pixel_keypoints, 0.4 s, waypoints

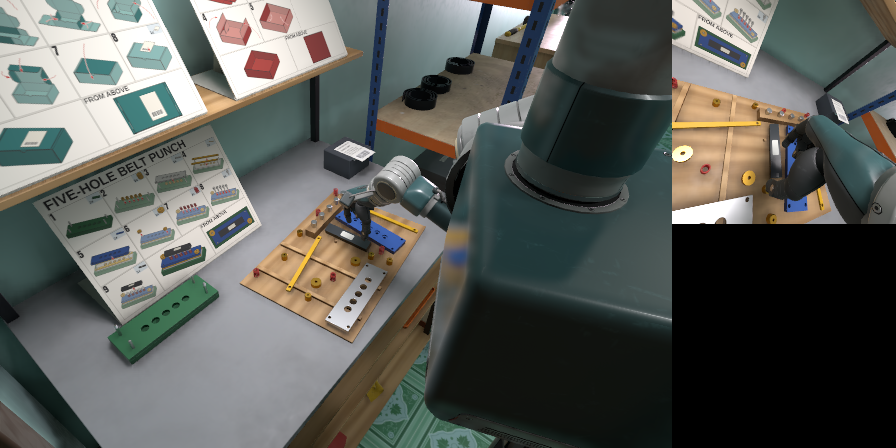R 48 4 945, -3 75 66, -50 -58 64, 37, tips 15 9 125, 15 78 126, 7 44 75, -10 40 66, -22 39 60. Base. Camera 736, 3 -75 -66

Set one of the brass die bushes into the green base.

R478453508482519515475505501t500516500i500491500m500500500r500500500l500500500 B500500500
